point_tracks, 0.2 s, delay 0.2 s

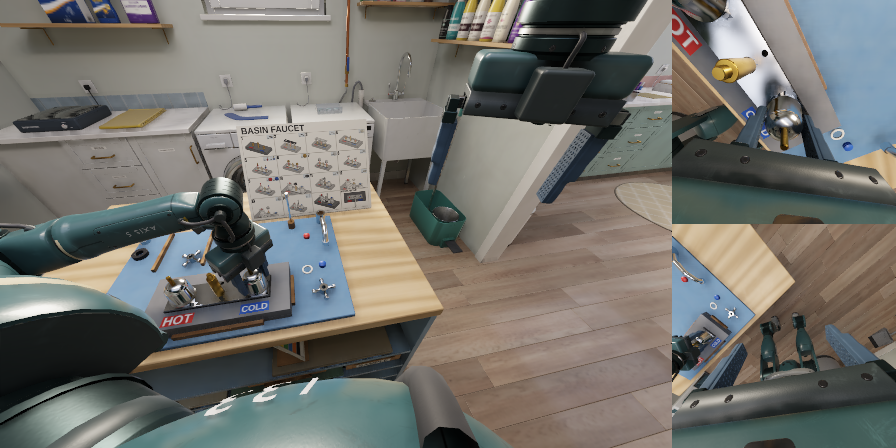R 180 -51 264, 0 75 66, 94 22 -25, 110. L -181 122 491, 0 75 66, 56 -54 62, 48. Base. Camera 492, 0 -76 -66
0: (553.3, 52.1, 0.185)
1: (430.1, 171.3, 0.280)
2: (553.6, 190.0, 0.248)
10: (236.9, 240.2, 0.412)
11: (264.5, 268.3, 0.513)
12: (239.7, 290.2, 0.470)
base: (0.000, 0.000, 0.000)

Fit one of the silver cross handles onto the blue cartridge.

0: (553.1, 52.5, 0.185)
1: (430.0, 171.5, 0.280)
2: (553.4, 190.2, 0.248)
10: (236.9, 240.2, 0.412)
11: (266.3, 266.8, 0.516)
12: (237.6, 292.0, 0.466)
